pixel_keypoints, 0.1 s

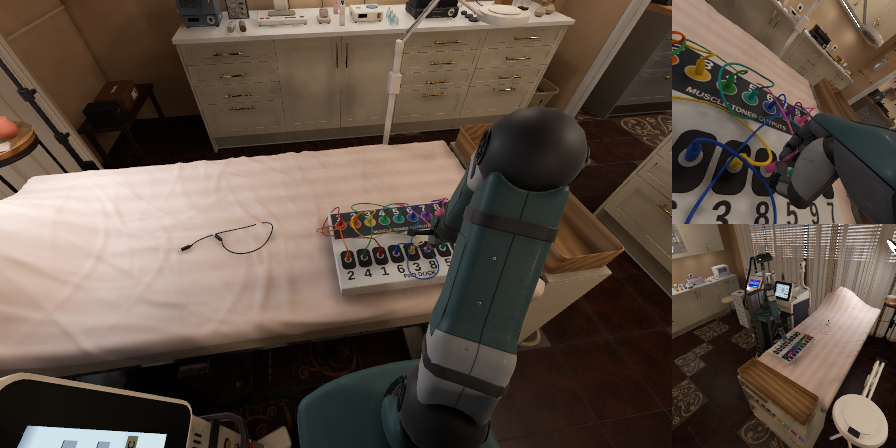R 288 58 893, 0 66 75, 33 -71 63, 0, tips 18 36 106, 19 53 108, 6 44 74. Base. Head -12 49. Camera 798, 0 -66 -75

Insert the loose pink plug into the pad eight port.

R604488503t500499500i500496499m500500500 B500500500
